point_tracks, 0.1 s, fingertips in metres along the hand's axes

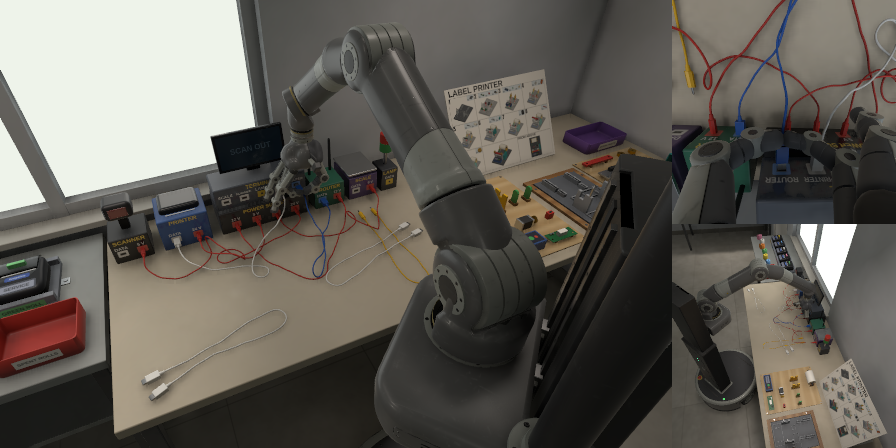R -96 -85 1245, -4 79 61, -91 22 -35, 0, tips 0 -12 158, 30 95 176, 0 8 161, -30 97 176. Base. Camera 816, -2 -78 -63
0: (301.3, 156.3, 1.172)
1: (304.9, 192.6, 1.248)
2: (298.4, 194.0, 1.241)
3 thumb: (0.000, -0.012, 0.158)
4 index: (0.030, 0.095, 0.176)
5 middle: (0.000, 0.008, 0.161)
6 ring: (-0.030, 0.097, 0.176)
base: (0.000, 0.000, 0.000)

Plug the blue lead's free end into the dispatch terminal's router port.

0: (301.1, 156.7, 1.177)
1: (304.7, 192.9, 1.253)
2: (298.2, 194.3, 1.246)
3 thumb: (0.000, -0.007, 0.155)
5 middle: (0.000, -0.002, 0.155)
6 ring: (-0.030, 0.098, 0.175)
